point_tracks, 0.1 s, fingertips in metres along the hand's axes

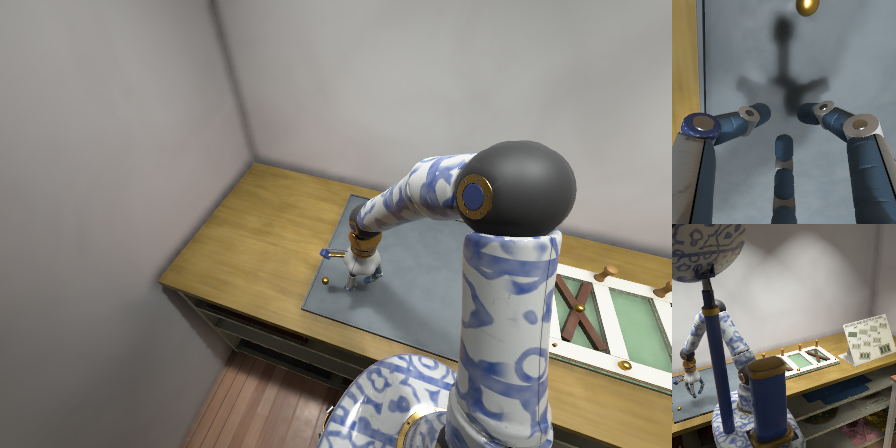R 62 150 774, -1 63 78, 56 -64 52, 28, tips 0 -22 146, 19 11 146, -19 11 146. Base. Camera 776, 0 -63 -78
0: (361.2, 254.1, 0.680)
1: (353.2, 284.5, 0.761)
2: (362.3, 271.4, 0.786)
3 thumb: (0.000, -0.022, 0.146)
4 index: (0.019, 0.011, 0.146)
5 middle: (-0.019, 0.011, 0.146)
base: (0.000, 0.000, 0.000)

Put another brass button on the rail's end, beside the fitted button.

0: (339.7, 249.4, 0.694)
1: (333.8, 279.5, 0.775)
2: (343.4, 266.8, 0.800)
